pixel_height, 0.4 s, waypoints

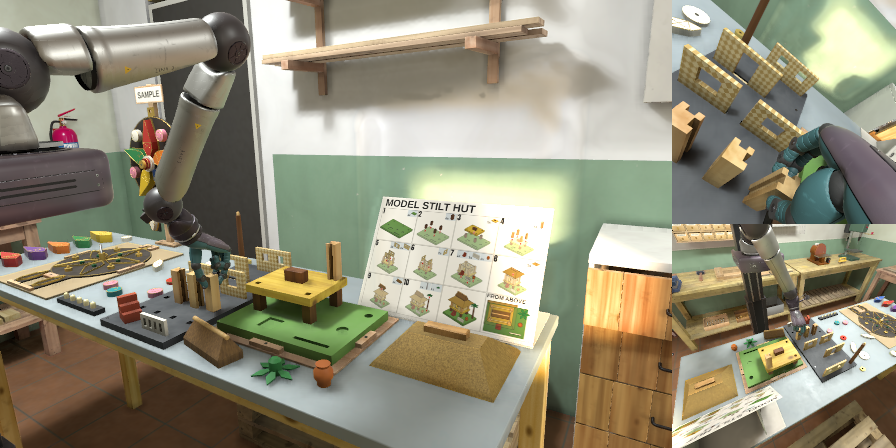R -316 377 1049, 0 100 0, 56 0 83, 20, tips 15 29 124, 24 64 125, 6 64 125, -9 40 61, -21 40 55. Base. Camera 455, -1 23 97, 100 4 0

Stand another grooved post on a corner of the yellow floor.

R214253146500500500485t501513496i499492498m500493497r499501496l500501497 B500500500
